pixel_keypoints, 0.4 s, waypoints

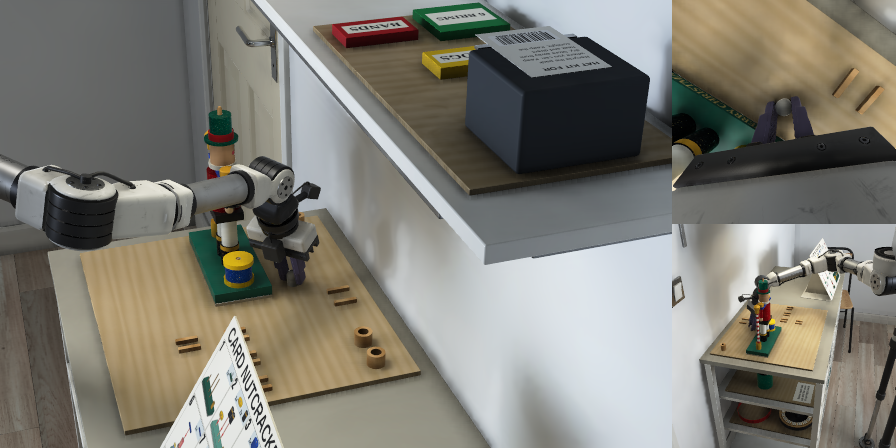R -77 88 1955, 14 71 70, 89 22 -40, 21. Base. Camera 1044, -1 -88 -48

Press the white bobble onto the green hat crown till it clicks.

R442477488445547488463553489 B499500500
